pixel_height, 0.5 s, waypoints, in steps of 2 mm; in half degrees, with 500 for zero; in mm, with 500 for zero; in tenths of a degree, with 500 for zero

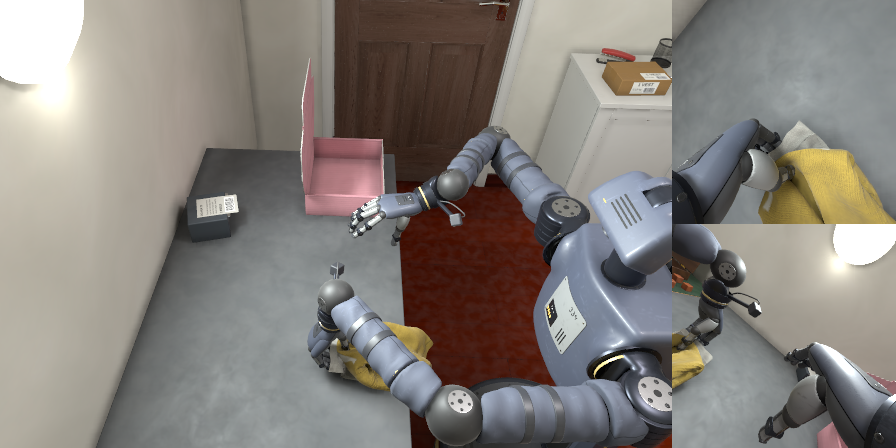R 102 903 870, -46 88 -10, -86 -48 -18, 96, tips 15 -12 123, 21 104 125, 4 106 125, -12 107 121, -28 104 102. L 22 1048 646, 52 85 -2, 85 -52 -4, 8, tips 15 -36 124, 21 -60 126, 4 -58 125, -13 -57 122, -28 -59 109. Base. Camera 1879, 1 70 71, 100 -1 0

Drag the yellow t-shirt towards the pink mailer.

R374236488500500500499t500500499i500502500m500500500r500501500l500500500 L340350416500500500507t500504500i501498499m500496500r500495500l500494500 B500500500
